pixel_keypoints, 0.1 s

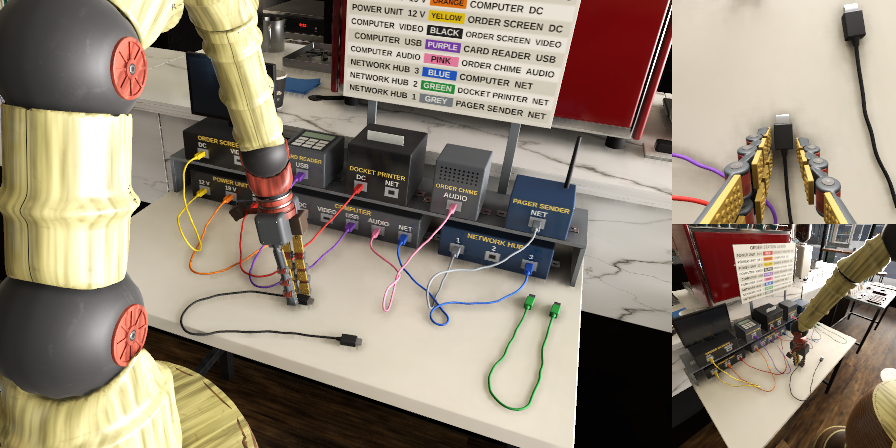R -78 125 1082, 15 88 45, -30 47 -83, 26. Base. Camera 682, 3 -86 -51

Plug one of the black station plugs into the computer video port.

R446514500460592490457601510
